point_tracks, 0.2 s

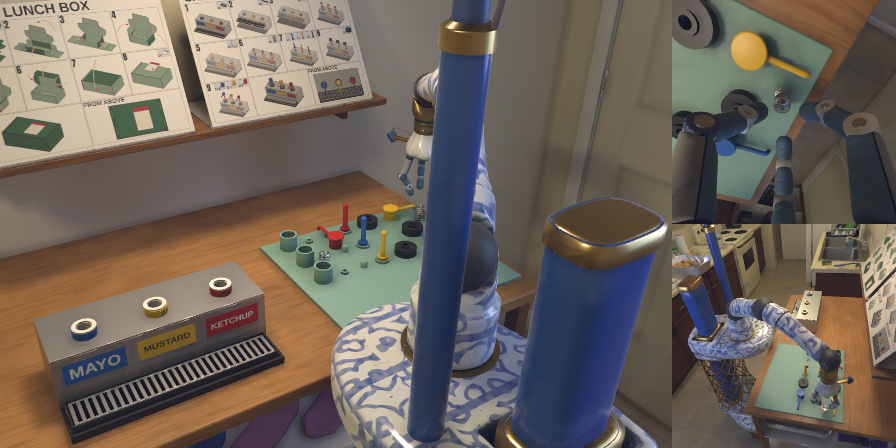R 208 -87 1630, -2 88 48, 91 -18 38, 36, tips 0 -26 146, 22 13 146, -23 13 146. Base. Camera 790, 2 -88 -47
0: (423.9, 141.8, 1.573)
1: (409.8, 189.3, 1.620)
2: (429.2, 185.6, 1.641)
3: (0.000, -0.026, 0.146)
4: (0.022, 0.013, 0.146)
5: (-0.023, 0.013, 0.146)
base: (0.000, 0.000, 0.000)

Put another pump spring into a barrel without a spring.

0: (423.6, 149.8, 1.580)
1: (409.4, 196.9, 1.626)
2: (429.1, 193.1, 1.648)
4: (0.023, 0.013, 0.146)
5: (-0.022, 0.014, 0.146)
